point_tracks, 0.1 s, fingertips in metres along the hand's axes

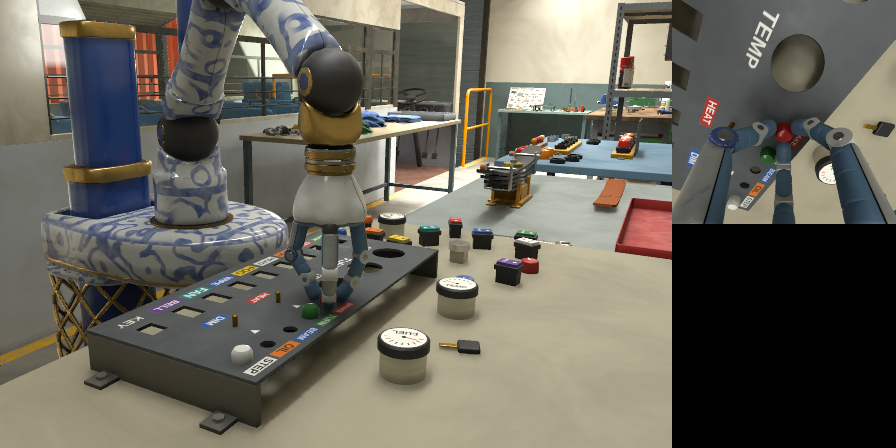R -9 84 727, -1 97 24, 88 12 -46, 21, tips 0 -19 146, 16 9 147, -16 9 147. Base. Camera 322, 1 -97 -24
0: (328.8, 195.1, 0.699)
1: (313.3, 288.2, 0.737)
2: (342.4, 294.0, 0.718)
3 thumb: (0.000, -0.019, 0.146)
4 index: (0.016, 0.009, 0.147)
5 middle: (-0.016, 0.009, 0.147)
base: (0.000, 0.000, 0.000)

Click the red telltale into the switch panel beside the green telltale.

0: (328.8, 195.0, 0.699)
1: (311.6, 287.8, 0.738)
2: (344.3, 294.4, 0.717)
3 thumb: (0.000, -0.020, 0.146)
4 index: (0.018, 0.010, 0.147)
5 middle: (-0.018, 0.010, 0.147)
